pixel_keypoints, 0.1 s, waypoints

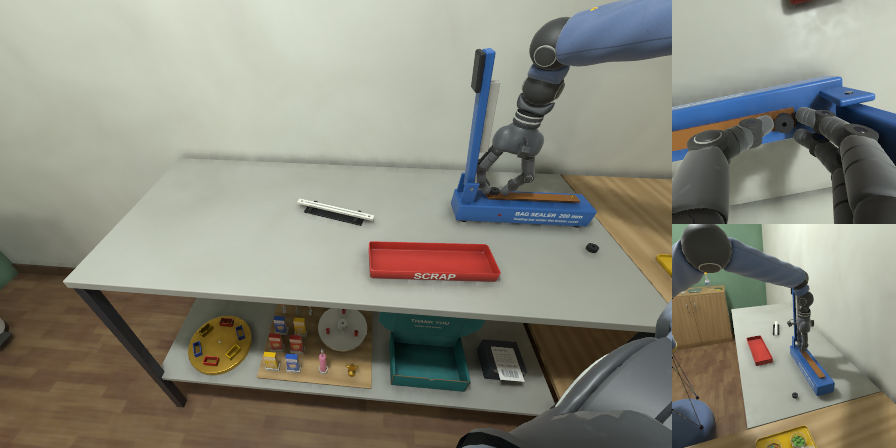R 441 -104 865, -5 75 66, -94 -25 22, 27, tips 0 -25 176, 15 24 178, -15 24 178. Camera 590, 0 -76 -65

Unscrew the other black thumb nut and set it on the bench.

R677383501665446498652438503t500502500i500497500m500497500
